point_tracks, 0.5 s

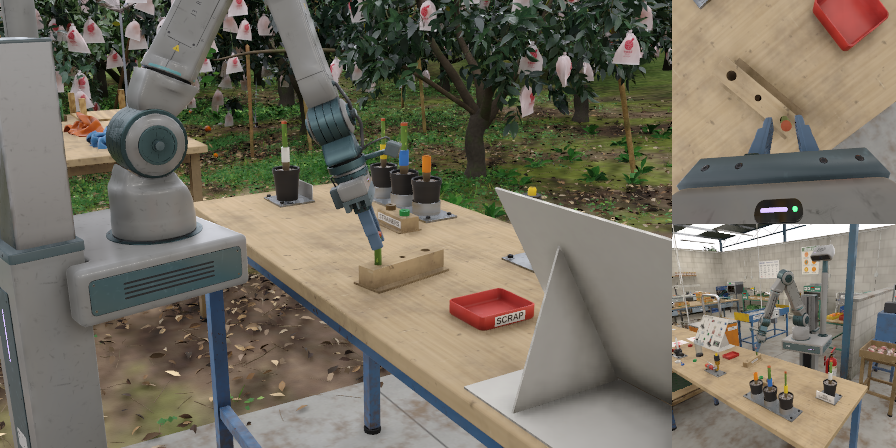R 72 27 1345, 36 91 21, -11 27 -96, 30. Base. Camera 480, -2 -96 -27
0: (351.1, 176.3, 1.319)
1: (376.1, 234.3, 1.369)
2: (374.5, 242.4, 1.321)
base: (0.000, 0.000, 0.000)

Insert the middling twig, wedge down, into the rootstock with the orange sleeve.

0: (353.8, 181.3, 1.321)
1: (378.5, 240.6, 1.361)
2: (377.6, 245.6, 1.332)
